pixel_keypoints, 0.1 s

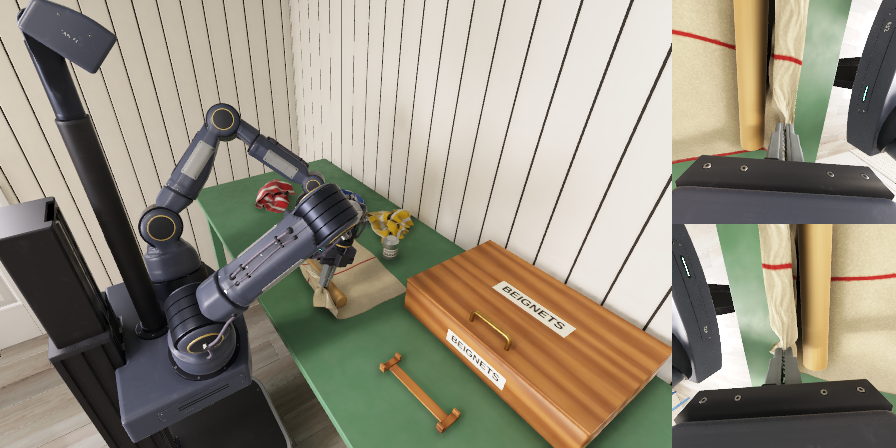R -34 166 1047, -33 88 33, 78 6 62, 2. L -142 74 1190, -33 89 32, -78 -6 -62, 2. Base. Camera 794, -1 -84 -55

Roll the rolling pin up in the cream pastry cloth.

R507530511489583509493583504 L472482510458531508461531504 B500500500
